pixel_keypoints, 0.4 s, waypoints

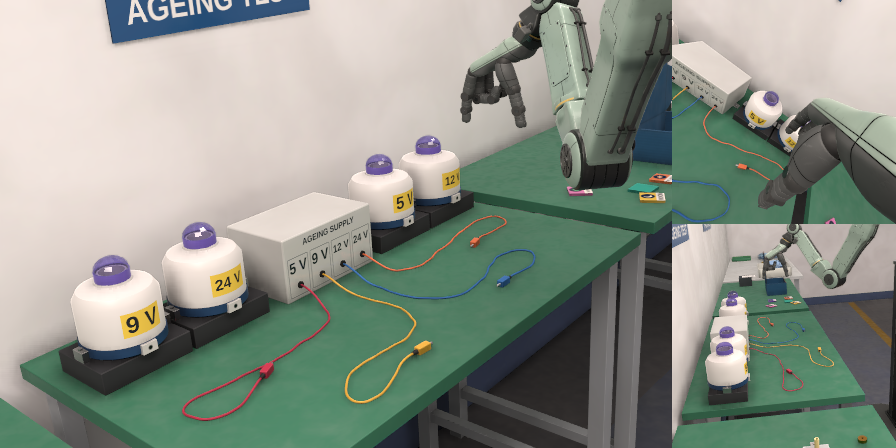R 313 -216 1607, 6 95 32, -74 -17 65, 74, tips 20 -9 148, 20 116 150, 8 53 90, -13 49 80. Base. Camera 1446, -8 -94 -34

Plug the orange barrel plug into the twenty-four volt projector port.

R656305538668395535637390522t500517501i500484500m500500501r500499500 B501500500
